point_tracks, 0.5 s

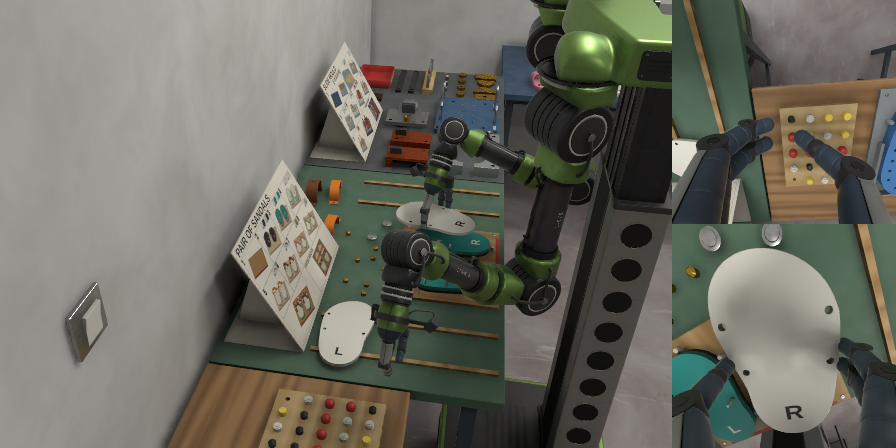R 270 -25 1917, 1 82 57, 55 -48 68, 109, tips 0 -62 146, 12 64 147, -12 64 147. L 108 271 1367, 0 83 56, -35 52 -78, 22, tips 0 20 145, 12 -19 147, -12 -19 147. Base. Camera 1139, 0 -83 -56
0: (436.3, 176.4, 1.848)
1: (422.2, 225.3, 1.873)
2: (443.6, 203.0, 1.961)
3: (0.000, -0.062, 0.146)
4: (0.012, 0.064, 0.147)
5: (-0.012, 0.064, 0.147)
10: (392.5, 314.6, 1.300)
11: (386.9, 368.3, 1.351)
12: (393.0, 353.9, 1.383)
13: (0.000, 0.020, 0.145)
14: (0.012, -0.019, 0.147)
15: (-0.012, -0.019, 0.147)
base: (0.000, 0.000, 0.000)

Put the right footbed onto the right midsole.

0: (452.3, 196.0, 1.806)
1: (445.4, 246.1, 1.827)
2: (451.3, 222.7, 1.918)
3: (0.000, -0.036, 0.147)
4: (0.012, 0.043, 0.149)
5: (-0.012, 0.042, 0.149)
10: (392.6, 314.6, 1.300)
11: (386.9, 368.3, 1.351)
12: (393.0, 353.9, 1.383)
13: (0.000, 0.020, 0.146)
